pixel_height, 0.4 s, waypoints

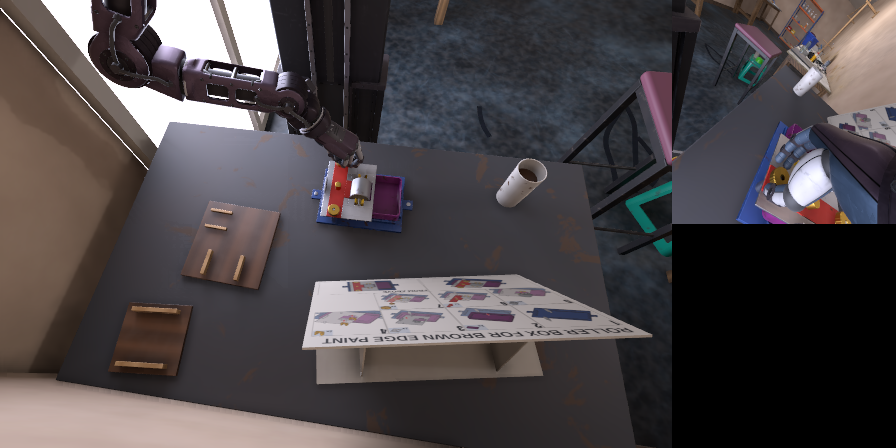R 9 632 451, 1 100 -1, 97 -1 -26, 26, tips 15 20 104, 20 58 105, 5 59 105, -8 34 53, -18 33 47. Base. Camera 694, -1 91 42, 100 1 0

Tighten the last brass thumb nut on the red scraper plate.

R341160061501442501502t498499500i500501501m500500500r500500502l500500501 B500500500
